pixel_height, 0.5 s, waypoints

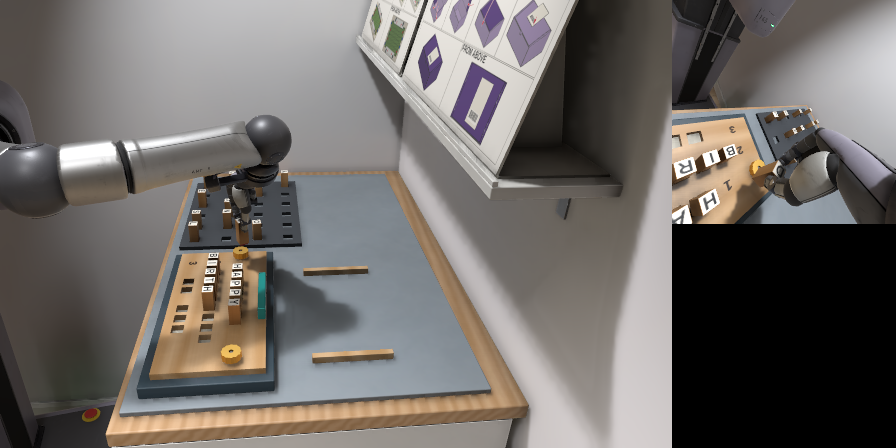R -149 425 804, 0 100 1, -48 -1 88, 6, tips 13 26 104, 13 50 106, 6 38 52, -9 36 47. Base. Camera 552, 1 47 88, 100 -3 0

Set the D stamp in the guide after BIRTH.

R220245126499426500494t502514495i502486495m500500500r500499501 B500500500
